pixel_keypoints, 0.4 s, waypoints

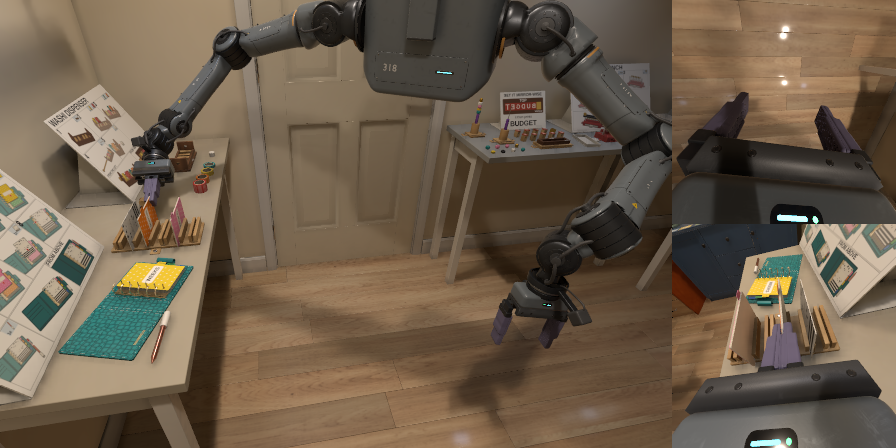R -495 -63 981, 15 85 -51, -99 9 -15, 2. L 384 235 761, -12 88 45, -99 -10 -6, 94. Base. Camera 1361, 1 -83 -55

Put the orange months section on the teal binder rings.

R319396480313445470309445473 L704599500 B500500500
